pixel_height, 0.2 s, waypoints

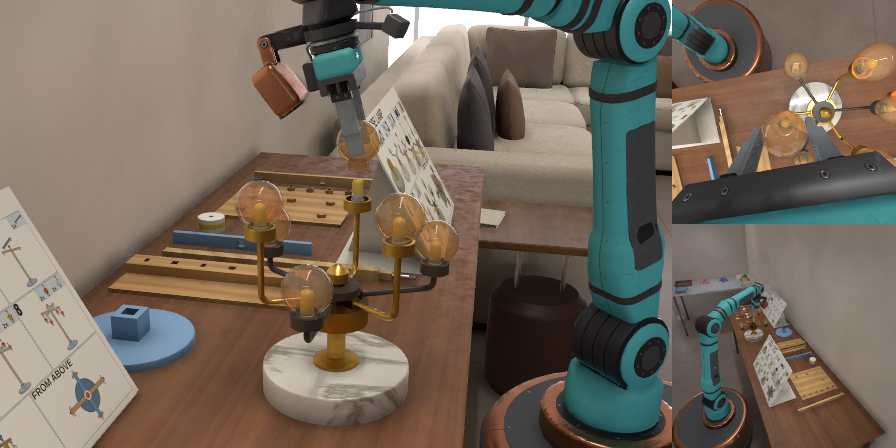R 33 230 1009, 26 97 -3, -14 0 -99, 57. Base. Camera 537, 1 32 95, 100 -2 0

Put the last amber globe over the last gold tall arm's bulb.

R357156286500500500496 B500500500
